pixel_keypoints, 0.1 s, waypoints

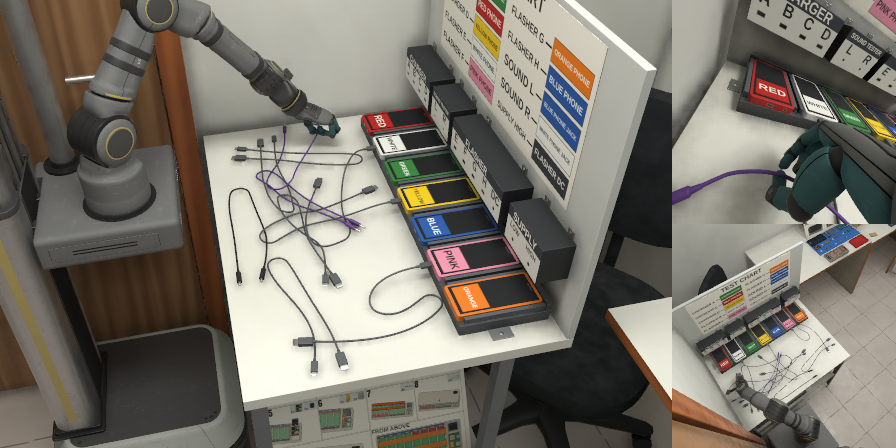R -28 -210 1692, 11 55 83, 95 18 -24, 0, tips 15 30 90, 16 47 91, 5 37 62. Base. Camera 1760, -1 -76 -65

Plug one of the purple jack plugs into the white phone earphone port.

R492335485489389484499390485t500500500i500502500m500500500 B500500500
